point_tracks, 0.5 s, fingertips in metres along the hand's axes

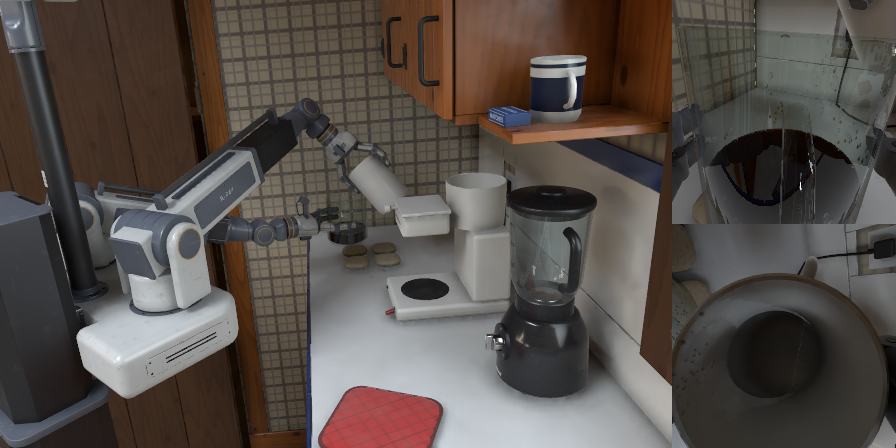R 97 -135 1557, 74 63 25, 67 -65 -37, 92, tips 0 -58 145, 12 50 147, -12 52 147. L 20 -14 1635, 90 -15 40, 43 28 -86, 107, tips 0 64 146, 12 -60 147, -12 -60 147. Camera 686, -7 -94 -34
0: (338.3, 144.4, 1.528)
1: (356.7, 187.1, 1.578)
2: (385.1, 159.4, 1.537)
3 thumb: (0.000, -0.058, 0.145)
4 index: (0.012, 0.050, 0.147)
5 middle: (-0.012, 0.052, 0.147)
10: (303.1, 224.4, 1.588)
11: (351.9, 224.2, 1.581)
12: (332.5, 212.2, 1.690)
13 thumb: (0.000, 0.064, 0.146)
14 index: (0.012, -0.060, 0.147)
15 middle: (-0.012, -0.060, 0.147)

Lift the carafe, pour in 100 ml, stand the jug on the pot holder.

0: (333.2, 137.6, 1.495)
1: (350.3, 180.6, 1.548)
2: (377.3, 157.8, 1.516)
3 thumb: (0.000, -0.025, 0.144)
4 index: (0.012, 0.024, 0.145)
5 middle: (-0.012, 0.025, 0.145)
10: (302.0, 224.3, 1.585)
11: (349.7, 223.1, 1.585)
12: (332.5, 212.6, 1.681)
13 thumb: (0.000, 0.034, 0.147)
14 index: (0.012, -0.035, 0.148)
15 middle: (-0.012, -0.034, 0.148)
